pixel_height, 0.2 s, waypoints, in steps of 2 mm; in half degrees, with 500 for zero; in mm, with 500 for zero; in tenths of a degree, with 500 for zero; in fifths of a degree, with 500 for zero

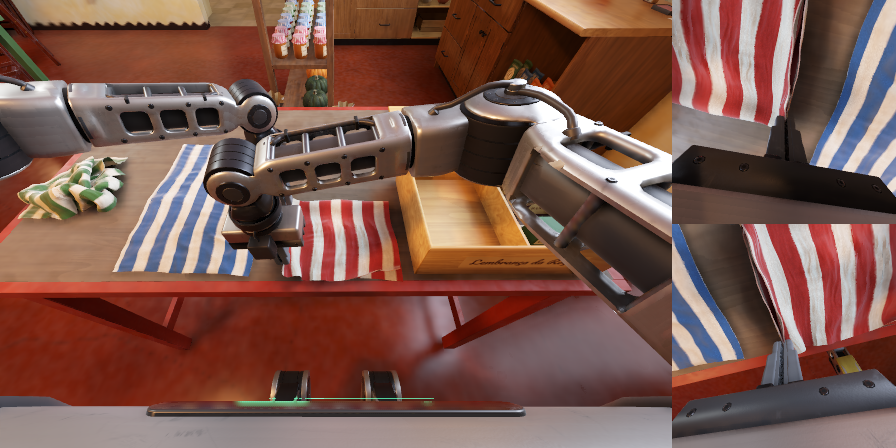R -99 407 217, 8 100 1, 100 -8 1, 2. L -109 407 360, 8 100 0, -100 8 0, 2. Base. Head 0 54. Camera 1254, 0 81 58, 100 0 0

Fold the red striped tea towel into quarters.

R281255425499500500501 L286197424499499500501 B500500500 E500499
